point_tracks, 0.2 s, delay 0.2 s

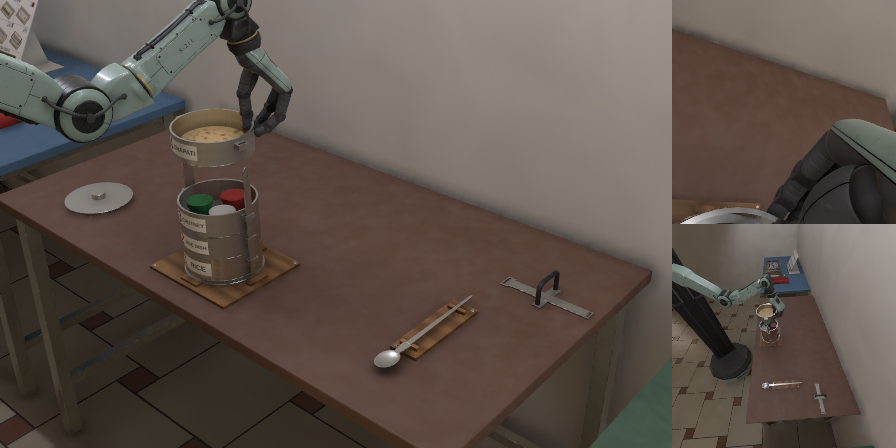R -165 -202 1747, -31 88 36, 90 14 42, 0, tips 19 46 148, 26 63 150, 5 63 149, -17 59 146. Base. Camera 999, -2 -87 -49
0: (269.5, 65.9, 1.703)
1: (248.1, 121.4, 1.742)
2: (257.4, 123.3, 1.751)
3: (0.019, 0.046, 0.148)
4: (0.026, 0.063, 0.150)
5: (0.005, 0.063, 0.149)
6: (-0.017, 0.059, 0.146)
base: (0.000, 0.000, 0.000)

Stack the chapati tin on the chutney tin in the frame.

0: (270.3, 77.0, 1.714)
1: (248.5, 131.9, 1.752)
2: (257.7, 133.8, 1.761)
3: (0.020, 0.078, 0.133)
4: (0.026, 0.041, 0.139)
5: (0.006, 0.053, 0.143)
base: (0.000, 0.000, 0.001)
